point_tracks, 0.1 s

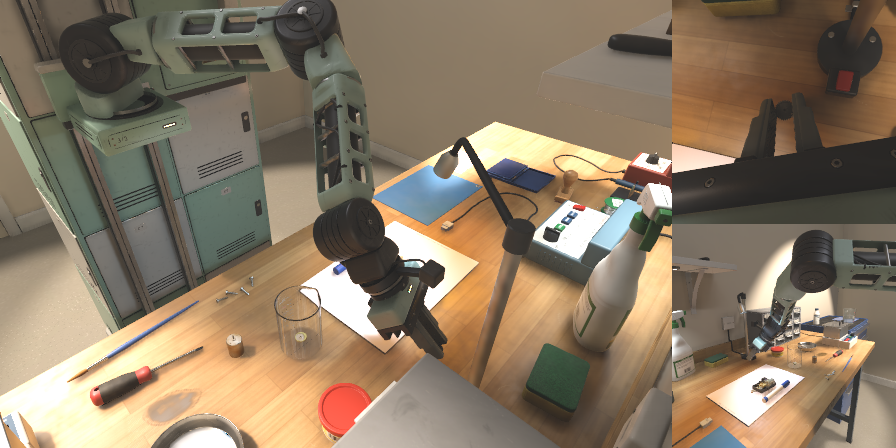R 149 179 622, 59 76 26, -39 55 -73, 17. Camera 555, -1 -81 -59
0: (390.1, 284.9, 0.591)
1: (437.4, 333.9, 0.636)
2: (432.0, 353.1, 0.608)

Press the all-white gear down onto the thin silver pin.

0: (383.4, 249.6, 0.620)
1: (425.1, 306.7, 0.655)
2: (420.4, 315.4, 0.642)
